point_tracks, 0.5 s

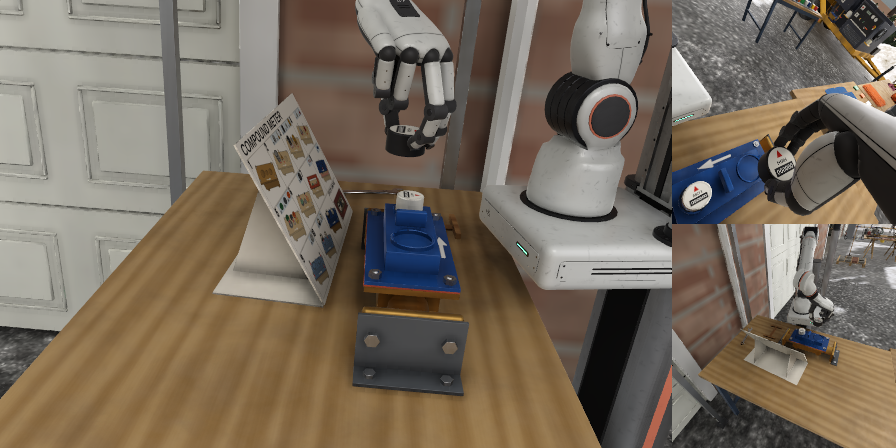R 103 -138 844, -6 91 42, 51 39 -76, 49, tips 21 32 176, 34 102 178, 8 102 178, -14 61 80, -31 59 72. Base. Camera 516, 6 -91 -40
0: (416.3, 42.3, 0.794)
1: (392.2, 122.0, 0.870)
2: (421.0, 134.5, 0.818)
3: (0.021, 0.032, 0.176)
4: (0.034, 0.102, 0.178)
5: (0.008, 0.102, 0.178)
6: (-0.014, 0.061, 0.080)
7: (-0.031, 0.059, 0.072)
base: (0.000, 0.000, 0.000)

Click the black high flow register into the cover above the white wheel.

0: (425.8, 118.5, 0.817)
1: (404.0, 192.1, 0.886)
2: (428.7, 203.9, 0.847)
3: (0.025, 0.068, 0.166)
4: (0.032, 0.083, 0.174)
5: (0.008, 0.083, 0.172)
6: (-0.015, 0.061, 0.080)
7: (-0.030, 0.059, 0.073)
